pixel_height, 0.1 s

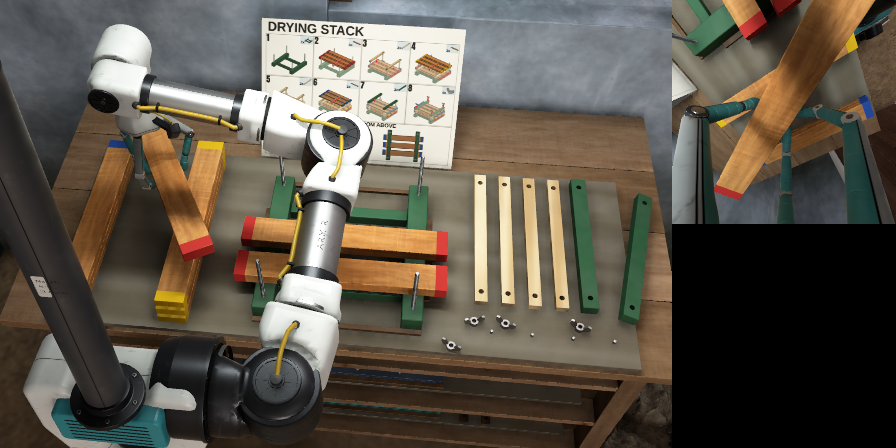R -346 1107 931, 0 100 1, -92 0 -40, 48, tips 0 -47 199, 16 15 196, -16 15 197. Base. Camera 1302, -1 81 59, 100 1 0

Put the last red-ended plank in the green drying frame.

R187163223499477499485t500540491i499472494m501472494 B500500500
